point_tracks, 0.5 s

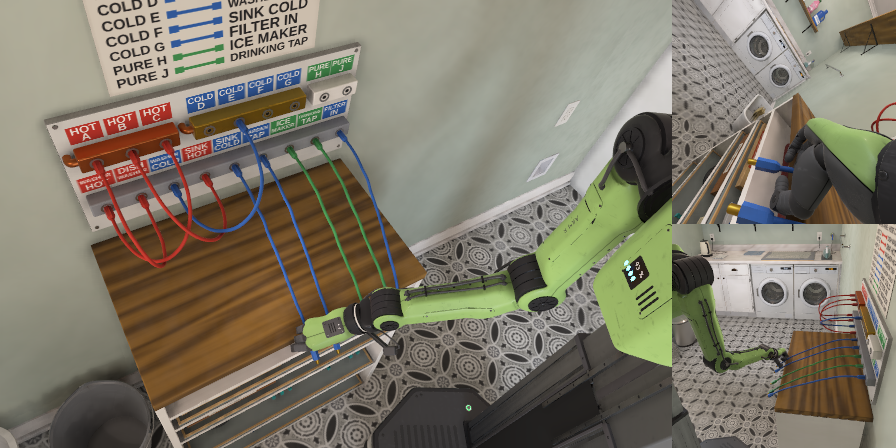R -61 262 1134, -40 31 86, -87 17 -47, 12, tips 18 28 107, 18 66 108, 7 44 74, -10 40 66. Base. Camera 1904, 13 -59 -80
0: (328.6, 334.5, 1.031)
1: (313.7, 339.1, 1.142)
2: (300.9, 343.2, 1.127)
3: (0.018, 0.028, 0.107)
4: (0.018, 0.066, 0.108)
5: (0.007, 0.044, 0.074)
6: (-0.010, 0.040, 0.066)
base: (0.000, 0.000, 0.000)

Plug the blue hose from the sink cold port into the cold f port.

0: (328.4, 334.5, 1.032)
1: (312.0, 339.5, 1.141)
2: (302.2, 342.6, 1.130)
3: (0.018, 0.032, 0.107)
4: (0.018, 0.062, 0.108)
5: (0.007, 0.044, 0.073)
6: (-0.010, 0.040, 0.065)
